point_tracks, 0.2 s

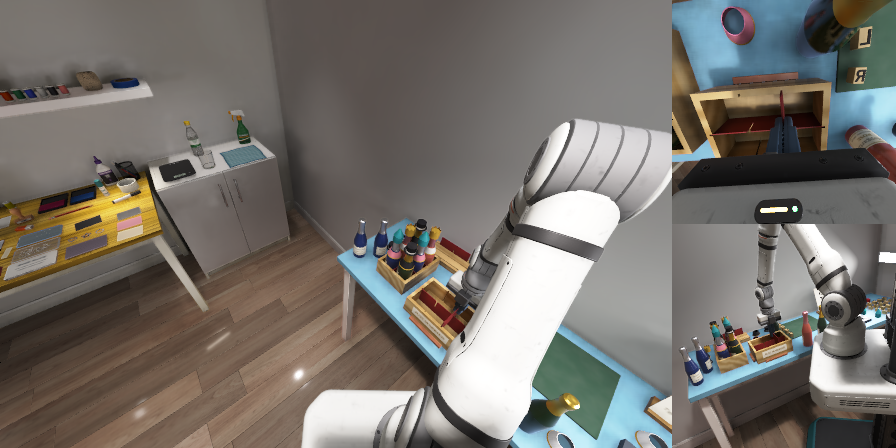R 374 259 744, 1 75 67, 59 53 -60, 0. Base. Head 1 42. Camera 775, 0 -75 -66
0: (472.2, 285.2, 0.664)
1: (454.8, 305.4, 0.750)
2: (460.8, 310.4, 0.738)
base: (0.000, 0.000, 0.000)
head: (0.015, 0.726)

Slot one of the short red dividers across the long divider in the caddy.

0: (469.1, 290.1, 0.679)
1: (452.4, 309.2, 0.765)
2: (458.2, 314.2, 0.753)
